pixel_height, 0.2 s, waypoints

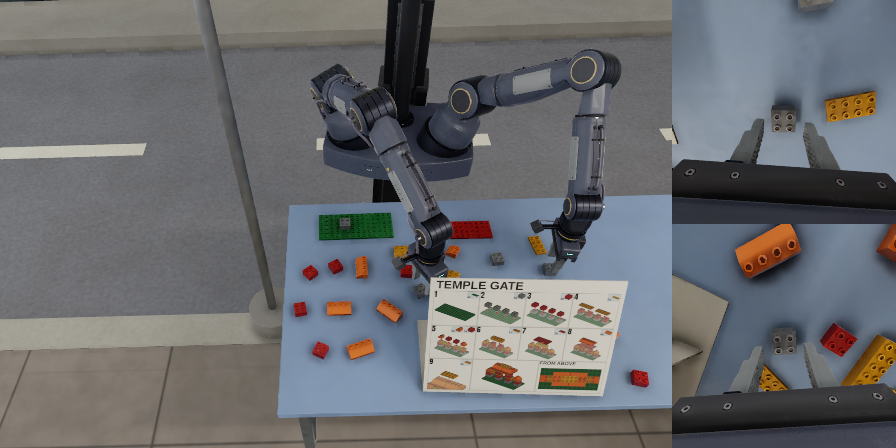R 206 1135 736, 0 100 1, -50 -1 86, 45. L 571 1136 801, 0 100 -1, 15 1 99, 45. Base. Camera 1185, -2 77 64, 100 2 0

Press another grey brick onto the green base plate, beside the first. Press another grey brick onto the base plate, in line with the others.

R421282050 L553260050 B500500500
